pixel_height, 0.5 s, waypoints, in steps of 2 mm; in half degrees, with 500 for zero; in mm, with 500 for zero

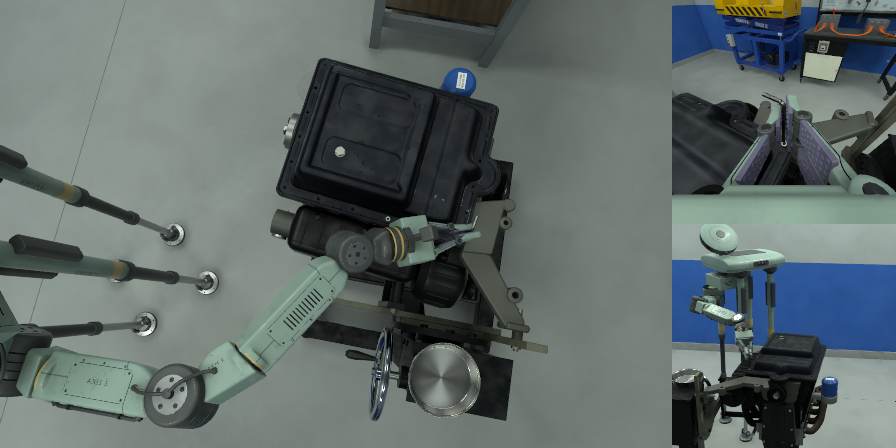R 250 861 130, 93 33 18, 19 0 -98, 4. Camera 1885, 0 99 17, 100 0 0

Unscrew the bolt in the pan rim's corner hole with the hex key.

R464231511500551500496
